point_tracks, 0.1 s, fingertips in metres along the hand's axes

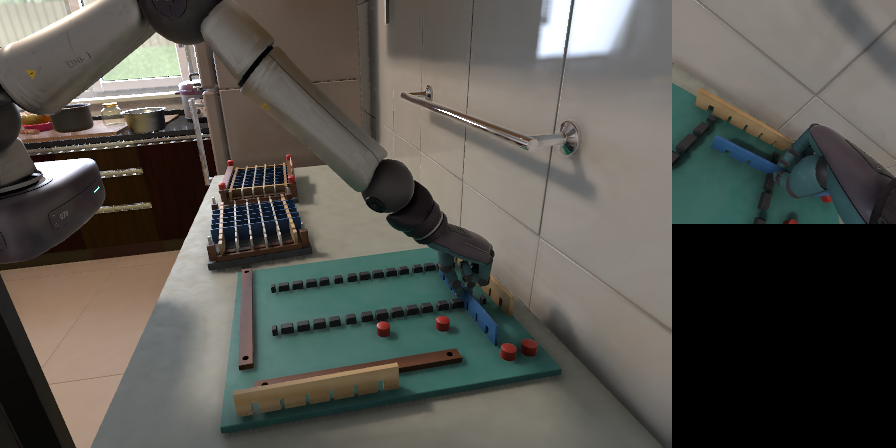R 216 108 700, 15 90 41, 99 -16 -1, 0, tips 15 37 124, 17 52 126, 6 44 66, -9 40 60, -20 39 56. Base. Camera 437, -6 -92 -40
0: (462.7, 222.7, 0.651)
1: (458.6, 288.6, 0.700)
2: (470.5, 286.7, 0.700)
3 thumb: (0.015, 0.037, 0.124)
4 index: (0.017, 0.052, 0.126)
5 middle: (0.006, 0.044, 0.066)
6 ring: (-0.009, 0.040, 0.060)
7 little: (-0.020, 0.039, 0.056)
base: (0.000, 0.000, 0.000)

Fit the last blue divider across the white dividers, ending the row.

0: (463.4, 216.2, 0.646)
1: (459.3, 282.9, 0.695)
2: (471.2, 281.0, 0.695)
3 thumb: (0.016, 0.046, 0.122)
4 index: (0.019, 0.042, 0.122)
6 ring: (-0.010, 0.040, 0.060)
7 little: (-0.020, 0.038, 0.056)
